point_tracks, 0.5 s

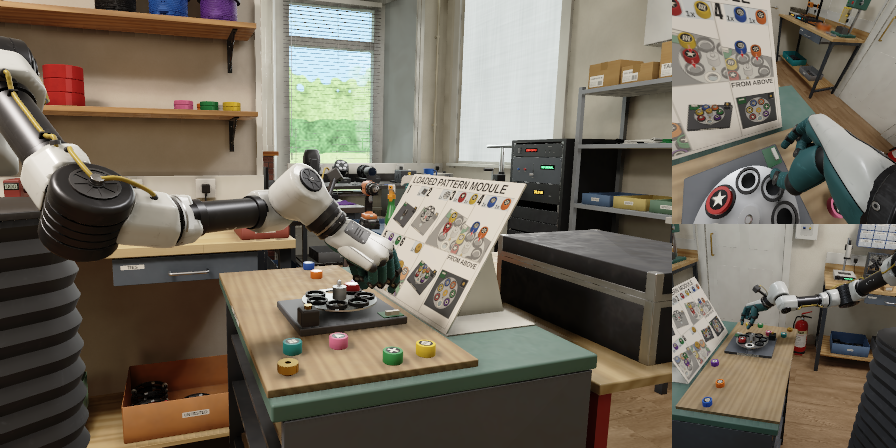R 73 107 871, 18 83 53, 91 7 -41, 21, tips 14 22 124, 15 72 126, 6 44 71, -10 41 63, -22 40 55. Base. Camera 317, 1 -99 -14
0: (366.7, 227.6, 0.807)
1: (365.4, 282.1, 0.879)
2: (387.4, 285.0, 0.862)
3: (0.014, 0.022, 0.124)
4: (0.015, 0.072, 0.126)
5: (0.006, 0.044, 0.071)
6: (-0.010, 0.041, 0.063)
7: (-0.022, 0.040, 0.055)
base: (0.000, 0.000, 0.000)

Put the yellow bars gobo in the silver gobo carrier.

0: (404.5, 242.3, 0.721)
1: (404.6, 307.5, 0.781)
2: (428.1, 313.1, 0.754)
3: (0.014, 0.021, 0.124)
4: (0.015, 0.072, 0.125)
5: (0.006, 0.044, 0.074)
6: (-0.010, 0.040, 0.066)
7: (-0.022, 0.040, 0.059)
